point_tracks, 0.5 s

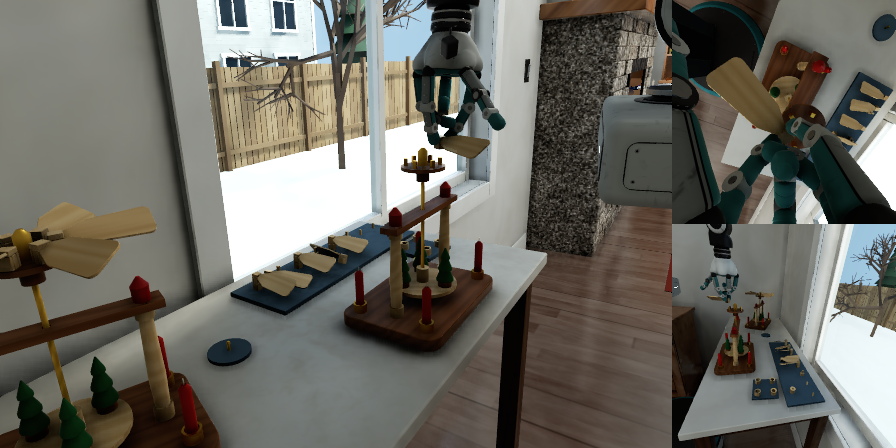R 170 -146 754, -3 97 24, -40 -23 89, 90, tips 0 -124 123, 15 -4 151, -8 -10 124, 13 -17 93, -10 -3 149. Base. Camera 423, -5 -95 -31
0: (447.4, 52.4, 0.725)
1: (462.9, 133.8, 0.705)
2: (421.5, 129.7, 0.802)
3: (0.000, -0.124, 0.123)
4: (0.015, -0.004, 0.151)
5: (-0.008, -0.010, 0.124)
6: (0.013, -0.017, 0.093)
7: (-0.010, -0.003, 0.149)
base: (0.000, 0.000, 0.000)

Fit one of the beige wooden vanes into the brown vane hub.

0: (442.7, 51.1, 0.727)
1: (455.6, 131.0, 0.701)
2: (417.2, 129.3, 0.801)
4: (0.004, -0.003, 0.147)
7: (0.001, -0.002, 0.143)
